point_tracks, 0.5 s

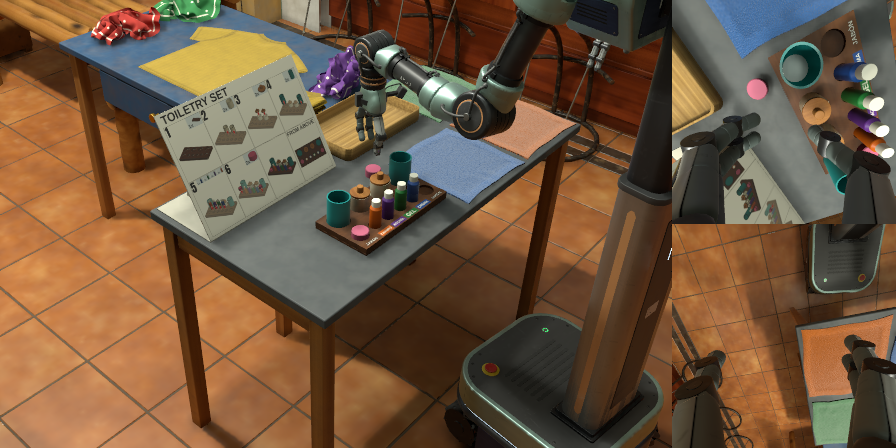R 723 -442 2121, -1 80 60, -76 38 -52, 126, tips 0 -75 146, 12 74 147, -12 74 147. L 84 -195 1901, 0 80 60, 32 56 -76, 52, tips 0 35 145, 12 -34 147, -12 -34 146. Base. Camera 1117, 1 -80 -60
0: (619.9, 11.1, 2.049)
1: (626.0, 47.4, 2.159)
2: (593.5, 62.6, 2.083)
3: (0.000, -0.075, 0.146)
4: (0.012, 0.074, 0.147)
5: (-0.012, 0.074, 0.147)
10: (372.0, 94.8, 1.830)
11: (376.2, 148.0, 1.874)
12: (365.4, 133.2, 1.929)
13: (0.000, 0.035, 0.145)
14: (0.012, -0.034, 0.147)
15: (-0.012, -0.034, 0.146)
base: (0.000, 0.000, 0.000)

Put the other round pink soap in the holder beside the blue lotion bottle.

0: (619.9, 11.1, 2.049)
1: (626.0, 47.4, 2.159)
2: (593.5, 62.6, 2.082)
10: (374.5, 87.6, 1.874)
11: (373.7, 140.2, 1.917)
12: (371.7, 125.1, 1.975)
13: (0.000, 0.036, 0.145)
